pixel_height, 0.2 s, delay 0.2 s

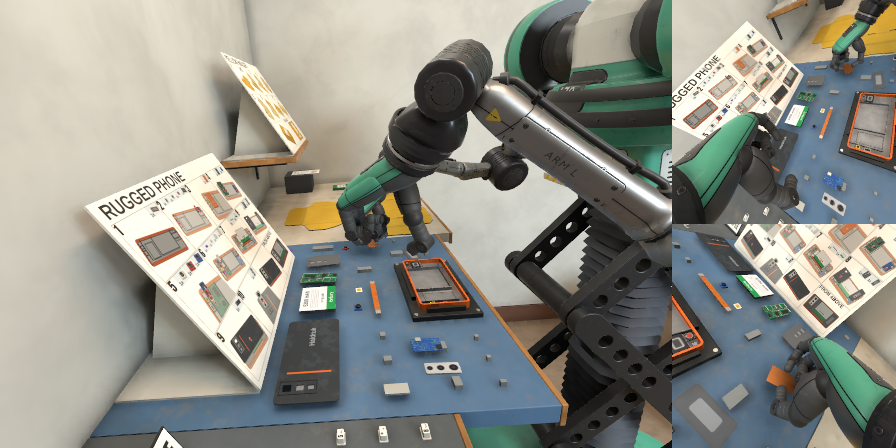R 53 329 793, 6 99 -14, -90 -1 -43, 11, tips 18 28 106, 17 65 108, 6 43 67, -10 42 60, -21 40 54. L 53 182 425, 11 99 12, 75 -1 -66, 36, tips 15 -12 112, 15 -82 113, 7 -44 75, -10 -40 66, -21 -39 60. Base. Camera 349, -3 32 95, 100 8 0

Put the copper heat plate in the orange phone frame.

R372242031499488499497t500501499i500497499m500500500r500499499l500500500 L388246167500500500501t500500500i500500500m500500500r500500500l500500500 B500500500
